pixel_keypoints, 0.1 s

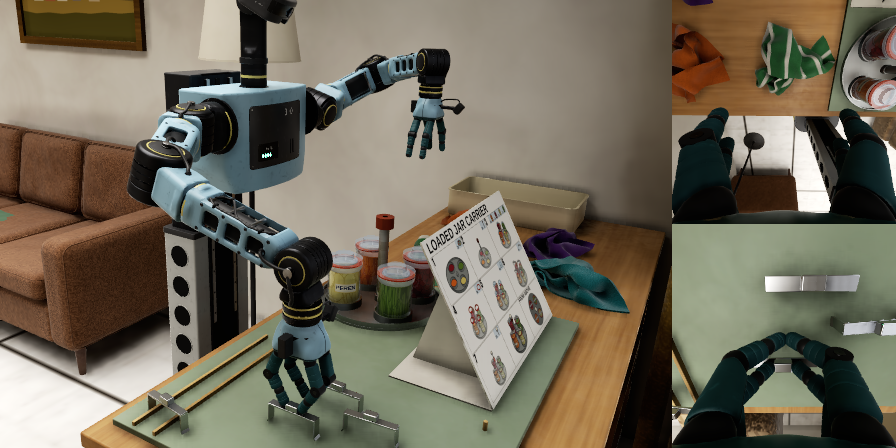R -55 267 953, -3 95 31, 86 19 -48, 0, tips 19 -4 131, 19 9 131, -19 16 131, -19 -18 131. L 236 -196 1603, -3 95 31, -52 25 -82, 112, tips 19 66 131, 19 -66 131, -19 -66 131, -19 66 131. Base. Camera 611, 3 -95 -31

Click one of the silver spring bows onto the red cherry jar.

R467637494t500503499i500496498m500495499r500504499 L592318500 B500500500
